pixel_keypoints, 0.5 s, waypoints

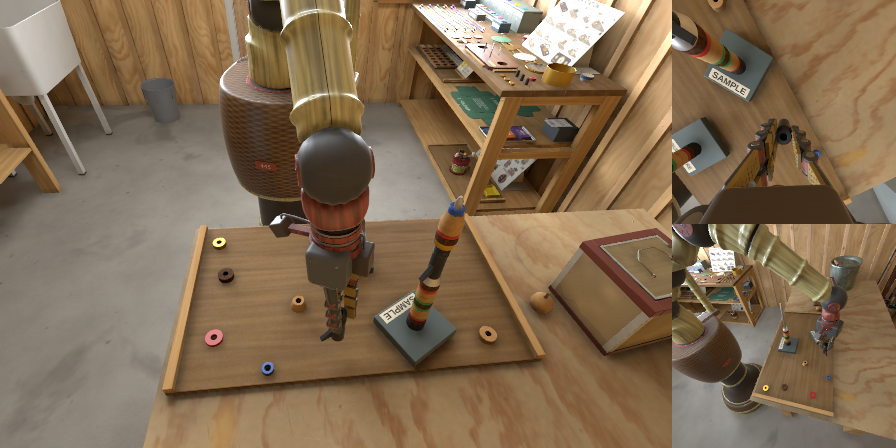R 5 144 567, 2 74 67, -35 64 -69, 21. Camera 622, 4 -72 -69

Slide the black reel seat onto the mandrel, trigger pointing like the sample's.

R516339357521448376510469381
